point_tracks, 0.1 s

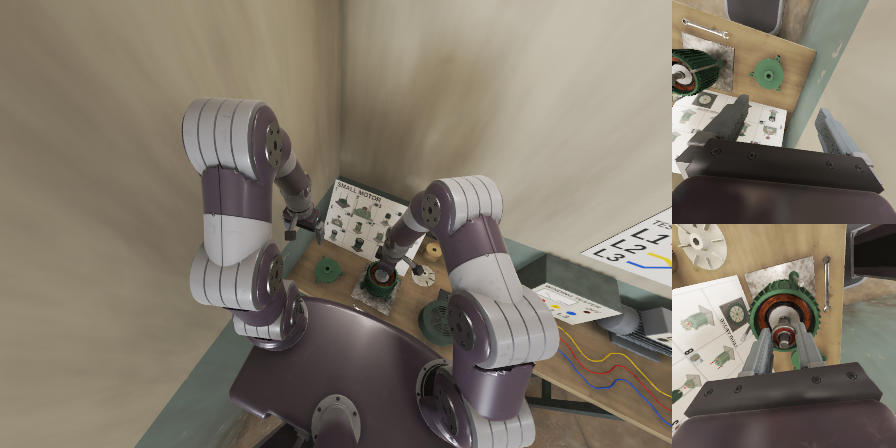R 173 161 793, 0 56 83, -51 72 -48, 34. L -97 33 719, 0 57 82, -92 -31 22, 94. Base. Camera 945, 0 -56 -83
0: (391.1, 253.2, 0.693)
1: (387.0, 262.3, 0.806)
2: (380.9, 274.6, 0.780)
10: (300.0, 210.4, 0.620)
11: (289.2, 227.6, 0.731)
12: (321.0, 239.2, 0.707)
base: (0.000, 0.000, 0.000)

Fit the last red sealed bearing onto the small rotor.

0: (390.5, 255.1, 0.702)
1: (385.9, 265.2, 0.812)
2: (381.2, 274.9, 0.791)
10: (300.2, 210.3, 0.621)
11: (289.3, 227.5, 0.732)
12: (321.1, 239.1, 0.707)
